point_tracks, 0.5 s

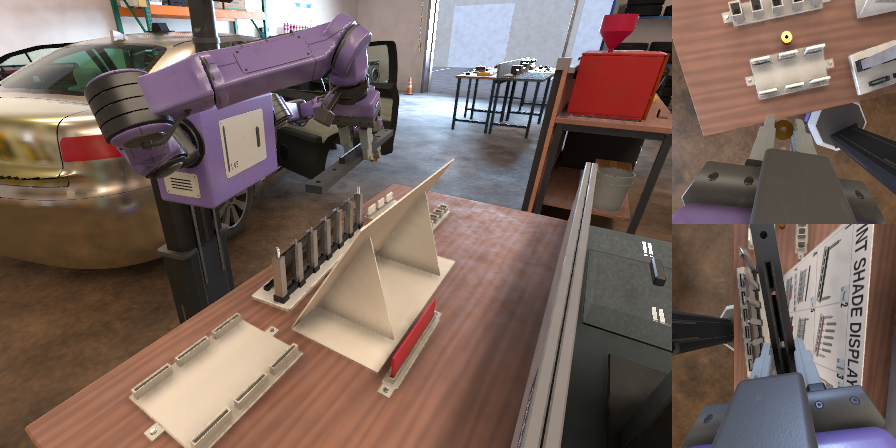R 45 -150 746, 15 66 74, 92 17 -34, 29. L 132 -238 1283, 20 97 17, -84 26 -48, 25. Base. Camera 537, -1 -89 -45
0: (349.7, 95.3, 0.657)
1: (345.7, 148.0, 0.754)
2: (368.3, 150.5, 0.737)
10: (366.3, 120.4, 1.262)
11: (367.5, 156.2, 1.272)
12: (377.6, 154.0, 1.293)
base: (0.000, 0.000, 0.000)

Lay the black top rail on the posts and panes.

0: (331.0, 134.2, 0.741)
1: (336.9, 178.1, 0.832)
2: (344.9, 179.3, 0.824)
10: (366.2, 120.3, 1.262)
11: (368.5, 155.8, 1.274)
12: (376.4, 154.2, 1.291)
